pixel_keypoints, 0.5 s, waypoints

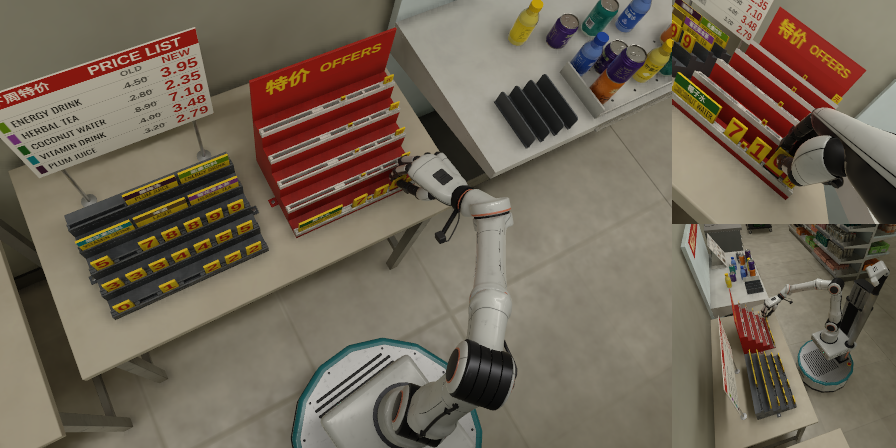R 180 -103 1433, -32 7 94, -54 -84 -12, 0, tips 26 76 170, 31 97 182, 4 92 183, -13 47 95, -28 47 89. Base. Camera 1353, 9 -36 -93

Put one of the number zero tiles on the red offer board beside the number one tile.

R587435509567449509563439509t497506497i500492499m501493498r499500500l501500500 B500500500
